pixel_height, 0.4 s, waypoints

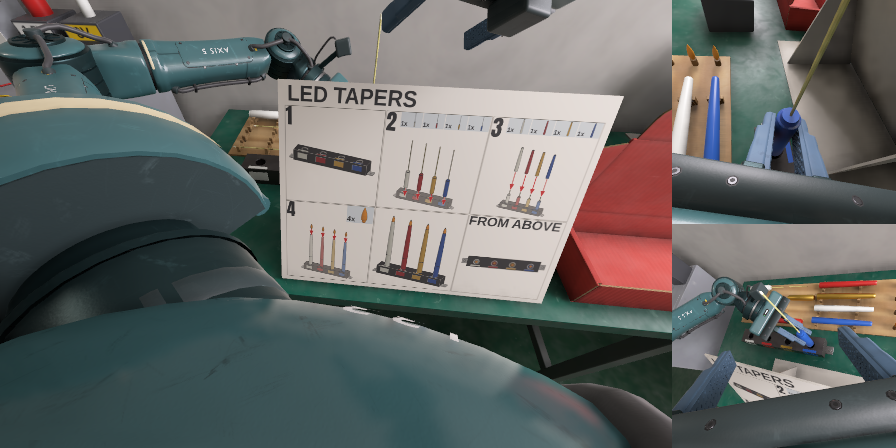R 114 108 371, -40 64 65, 92 25 31, 110. L 61 314 455, 75 57 -33, -41 1 -91, 19. Base. Head 46 52. Camera 429, 0 78 62, 100 0 0

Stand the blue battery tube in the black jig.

R435027321 L365154079499500500481
